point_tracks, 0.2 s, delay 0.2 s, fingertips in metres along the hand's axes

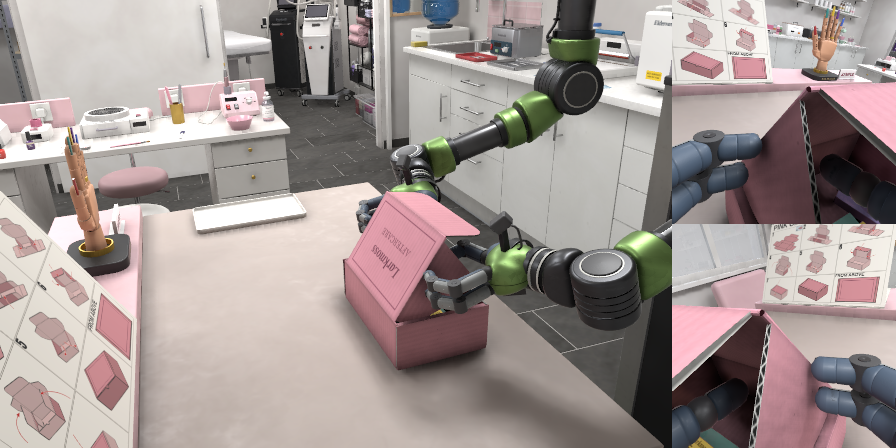R 72 11 978, -60 50 -62, -77 -14 62, 41, tips 0 -32 129, 12 26 129, -12 27 130. L 126 72 825, -94 12 31, 22 -45 86, 41, tips 0 32 129, 12 -22 129, -12 -30 130. Base. Camera 527, -5 -92 -39
0: (414.3, 195.8, 1.053)
1: (392.9, 232.5, 0.959)
2: (363.0, 227.0, 0.997)
3 thumb: (0.000, -0.032, 0.129)
4 index: (0.012, 0.026, 0.129)
5 middle: (-0.012, 0.027, 0.130)
10: (512.3, 265.9, 0.788)
11: (426.2, 263.0, 0.851)
12: (422.3, 285.9, 0.798)
13 thumb: (0.000, 0.032, 0.129)
14 index: (0.012, -0.022, 0.129)
15 middle: (-0.012, -0.030, 0.130)
base: (0.000, 0.000, 0.000)

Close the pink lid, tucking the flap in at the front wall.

0: (422.8, 200.4, 1.051)
1: (393.3, 237.8, 0.965)
2: (365.5, 230.3, 1.012)
4 index: (0.012, 0.030, 0.130)
5 middle: (-0.012, 0.030, 0.131)
10: (518.4, 266.6, 0.804)
11: (430.5, 272.2, 0.854)
12: (434.7, 298.0, 0.797)
14 index: (0.012, -0.030, 0.130)
15 middle: (-0.012, -0.031, 0.131)
